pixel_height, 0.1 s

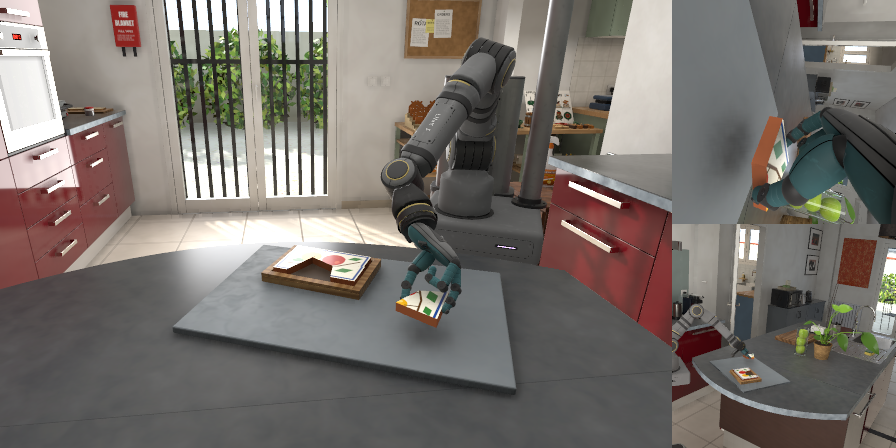R 135 335 583, -38 71 -59, 81 -5 -59, 35, tips 13 7 105, 13 71 106, 5 37 54. Base. Camera 401, 0 35 94, 100 -1 0

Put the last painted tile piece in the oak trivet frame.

R407289073499524499485t500508500i500493500m500501498 B500500500
